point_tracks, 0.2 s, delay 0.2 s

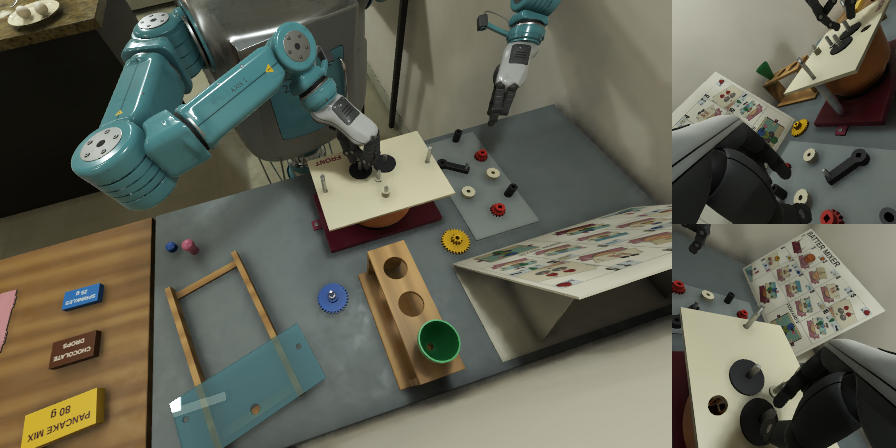R 46 -123 588, 12 51 85, 81 44 -38, 7, tips 16 32 124, 17 63 125, 7 44 65. L 345 -240 665, 2 66 75, 30 -72 62, 18, tips 15 -24 124, 15 -70 125, 6 -44 74. Base. Camera 603, -8 -49 -87
0: (354.5, 108.7, 0.485)
1: (352.9, 157.3, 0.593)
2: (364.4, 162.3, 0.583)
3: (0.016, 0.032, 0.124)
4: (0.017, 0.063, 0.125)
5: (0.007, 0.044, 0.065)
10: (514.7, 55.8, 0.574)
11: (490.8, 110.0, 0.677)
12: (491.3, 118.6, 0.653)
13: (0.015, -0.024, 0.124)
14: (0.015, -0.070, 0.125)
15: (0.006, -0.044, 0.074)
base: (0.000, 0.000, 0.000)

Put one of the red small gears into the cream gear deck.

0: (338.4, 102.6, 0.446)
1: (342.9, 157.7, 0.552)
2: (358.5, 162.3, 0.538)
3: (0.016, 0.027, 0.125)
4: (0.016, 0.066, 0.125)
5: (0.007, 0.044, 0.072)
10: (515.1, 84.1, 0.589)
11: (492.1, 126.6, 0.700)
12: (492.9, 138.0, 0.681)
13: (0.015, -0.023, 0.124)
15: (0.006, -0.043, 0.075)
